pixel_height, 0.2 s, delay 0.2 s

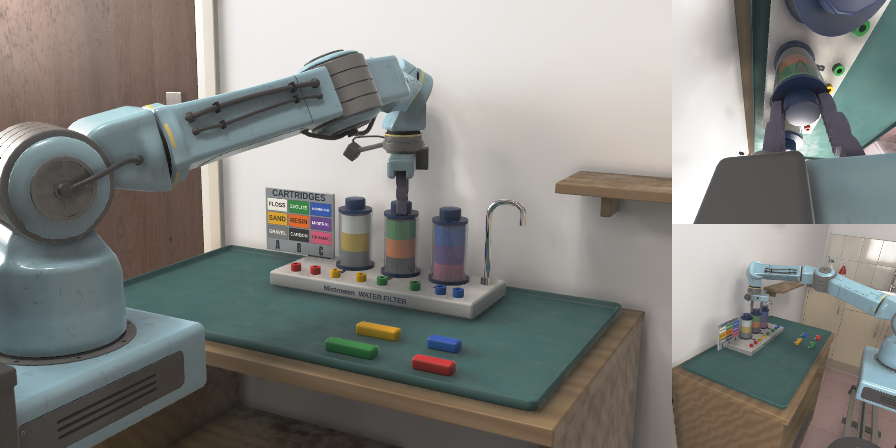R 114 289 1466, 1 100 0, -14 0 -99, 35. Base. Camera 445, 0 22 98, 100 0 0

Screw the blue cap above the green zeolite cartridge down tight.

R407201157501574500494 B500500500
